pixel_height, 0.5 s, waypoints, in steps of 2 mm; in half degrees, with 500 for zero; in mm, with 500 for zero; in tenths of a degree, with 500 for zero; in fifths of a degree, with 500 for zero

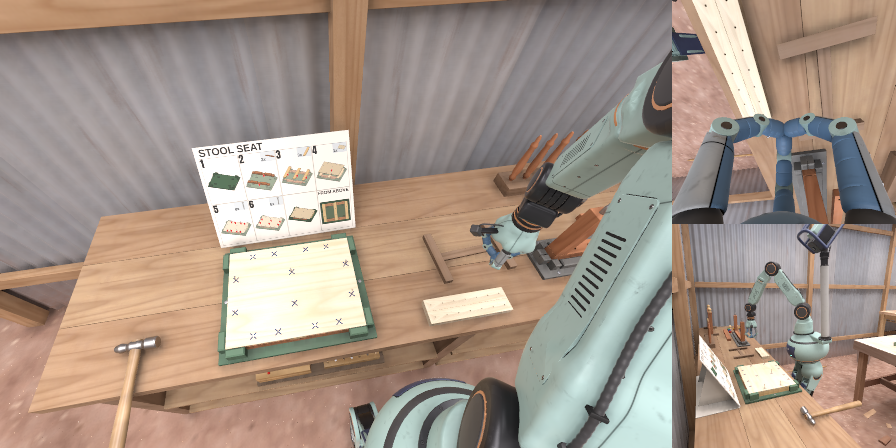R 392 637 356, 0 100 0, 52 0 86, 0, tips 0 -7 133, 7 4 133, -7 4 133. Base. Head -10 54. Camera 1552, 0 81 58, 100 0 0

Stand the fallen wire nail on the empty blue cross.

R517272454500451500500t500503497i495497496m505497497
